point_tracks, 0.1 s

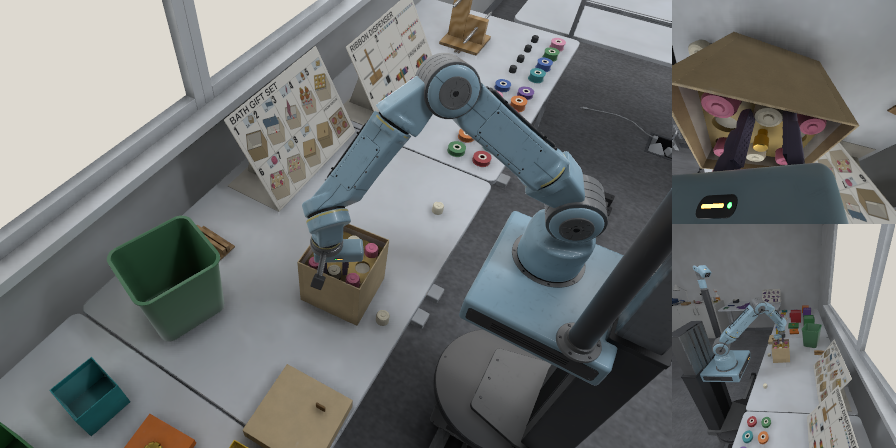R -20 103 1158, -1 65 76, -100 2 -3, 34. Base. Camera 1093, 1 -65 -76
0: (325.7, 235.4, 1.067)
1: (338.1, 268.4, 1.159)
2: (314.1, 269.0, 1.158)
base: (0.000, 0.000, 0.000)

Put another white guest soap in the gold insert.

0: (325.6, 227.8, 1.049)
1: (338.2, 262.0, 1.141)
2: (313.8, 262.6, 1.140)
